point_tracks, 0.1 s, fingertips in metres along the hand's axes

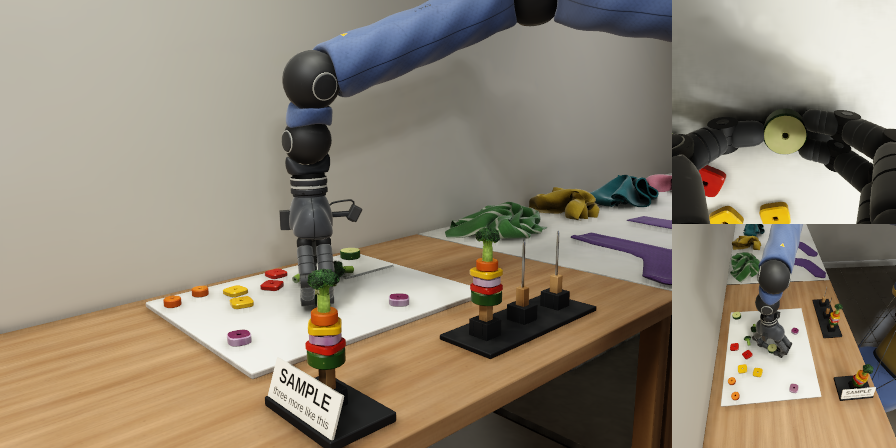R -36 125 1010, 4 98 19, 14 18 -97, 31, tips 0 -28 157, 15 26 159, -15 25 160. Camera 349, -4 -98 -21
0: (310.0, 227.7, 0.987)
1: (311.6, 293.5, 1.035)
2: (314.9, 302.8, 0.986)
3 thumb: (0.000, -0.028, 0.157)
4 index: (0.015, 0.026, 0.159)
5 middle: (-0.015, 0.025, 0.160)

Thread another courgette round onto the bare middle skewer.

0: (310.4, 226.9, 0.987)
1: (312.5, 294.1, 1.027)
2: (314.9, 300.7, 0.992)
3 thumb: (0.000, -0.020, 0.155)
4 index: (0.015, 0.019, 0.157)
5 middle: (-0.015, 0.019, 0.157)
